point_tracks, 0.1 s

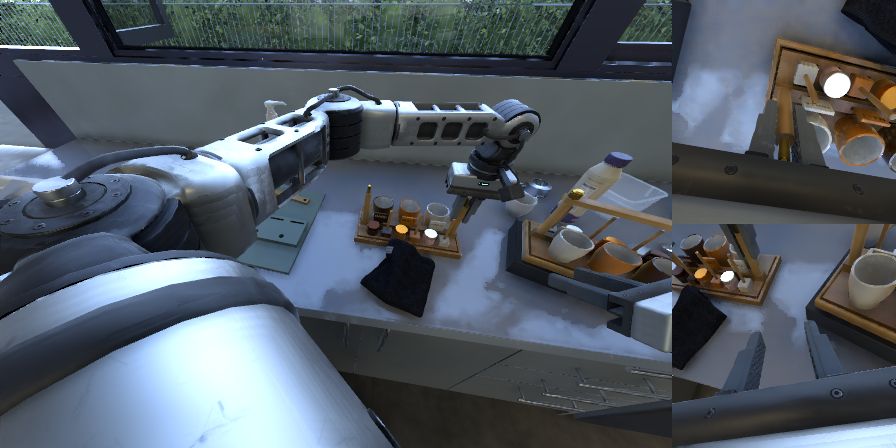R 377 88 358, -19 -16 97, 97 -16 16, 41. L 286 -18 517, 0 70 72, -97 -16 16, 15. Base. Head 48 45. Camera 439, 0 -71 -71
0: (705.8, 321.7, 0.241)
1: (555.6, 281.8, 0.353)
2: (586.2, 274.0, 0.363)
10: (483.1, 170.3, 0.431)
11: (450.7, 214.2, 0.520)
12: (466.8, 216.5, 0.515)
base: (0.000, 0.000, 0.000)
head: (0.831, 0.785)

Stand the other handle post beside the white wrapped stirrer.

0: (705.9, 321.7, 0.241)
1: (555.7, 281.8, 0.353)
2: (586.3, 274.0, 0.363)
10: (482.9, 170.7, 0.432)
11: (447.2, 213.9, 0.522)
12: (470.1, 217.2, 0.514)
